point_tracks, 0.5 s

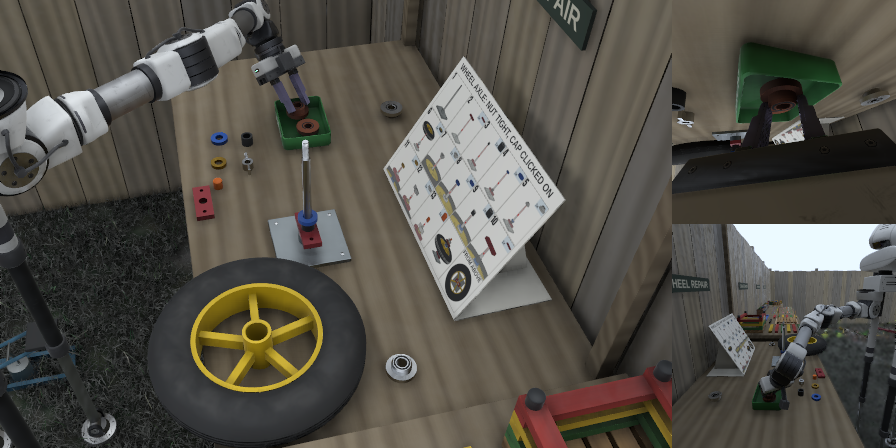R -89 -278 1634, 44 87 23, 72 -49 49, 34. Base. Camera 1823, 1 -70 -71
0: (272.5, 54.6, 1.607)
1: (287.6, 107.3, 1.621)
2: (305.0, 97.8, 1.647)
base: (0.000, 0.000, 0.000)

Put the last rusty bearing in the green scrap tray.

0: (273.2, 62.4, 1.621)
1: (285.8, 115.9, 1.632)
2: (307.9, 103.7, 1.665)
